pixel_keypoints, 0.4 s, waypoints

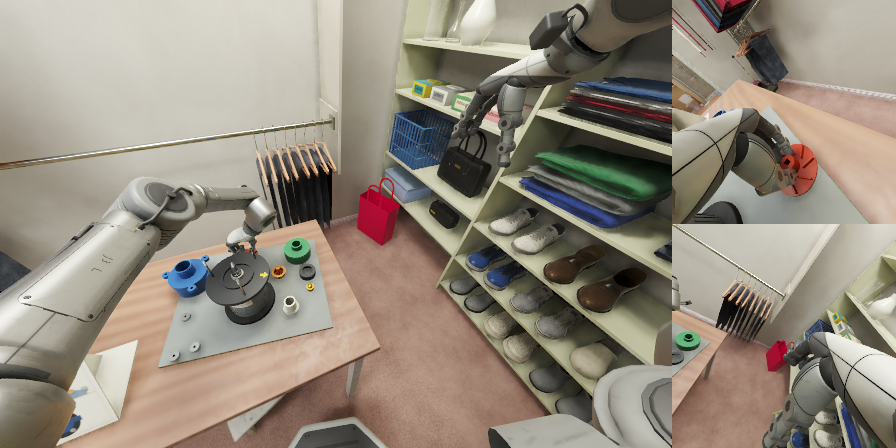R 260 -146 409, 0 73 68, -13 -67 73, 104, tips 9 -10 133, 25 112 135, 7 113 135, -11 113 131. L -344 109 857, 0 73 68, 100 -3 3, 16, tips 16 -34 134, 26 -67 135, 6 -65 135, -11 -43 65. Base. Camera 699, 0 -73 -68

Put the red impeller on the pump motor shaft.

R676261499663403499622361499 L398495467411531470404531470t501483495i498509497m500508497r500499496 B500500500
